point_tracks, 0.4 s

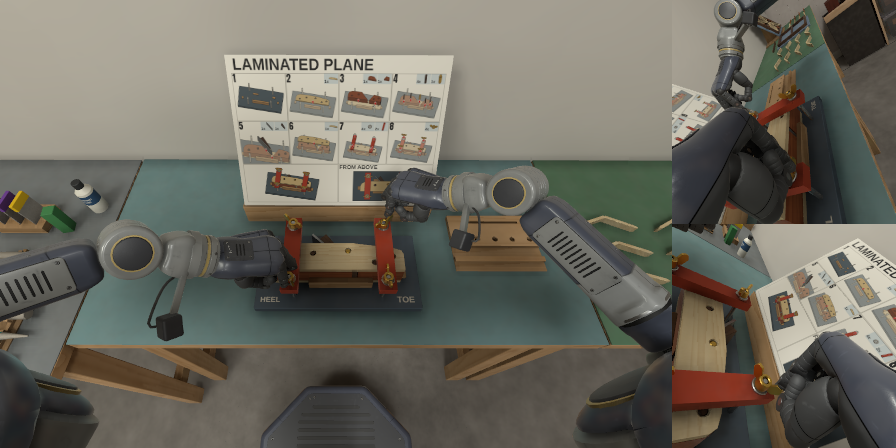R 112 -18 653, -23 40 89, -82 -56 5, 0, tips 21 44 81, 16 53 126, 6 44 74, -10 40 66, -22 39 60. L -93 100 564, 25 46 85, -94 34 9, 0, tips 21 -44 80, 17 -48 125, 6 -43 75, -10 -40 67, -22 -39 60. Base. Head 0 57. Camera 666, 0 -54 -84
0: (418.4, 182.9, 0.547)
1: (395.3, 216.6, 0.653)
2: (386.9, 210.9, 0.654)
3: (0.021, 0.044, 0.081)
4: (0.016, 0.053, 0.126)
5: (0.006, 0.044, 0.074)
6: (-0.010, 0.040, 0.066)
7: (-0.022, 0.039, 0.060)
10: (247.3, 254.2, 0.462)
11: (275.3, 282.9, 0.565)
12: (286.1, 279.2, 0.563)
13: (0.021, -0.044, 0.080)
14: (0.017, -0.048, 0.125)
15: (0.006, -0.043, 0.075)
16: (-0.010, -0.040, 0.067)
17: (-0.022, -0.039, 0.060)
base: (0.000, 0.000, 0.000)
head: (0.002, 0.999)

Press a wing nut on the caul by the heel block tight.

0: (423.0, 184.9, 0.546)
1: (399.5, 218.6, 0.652)
2: (391.1, 213.0, 0.653)
4: (0.023, 0.025, 0.113)
10: (269.7, 245.3, 0.473)
11: (293.2, 275.0, 0.576)
12: (303.8, 271.3, 0.574)
13: (0.021, -0.045, 0.080)
14: (0.017, -0.048, 0.124)
15: (0.006, -0.044, 0.075)
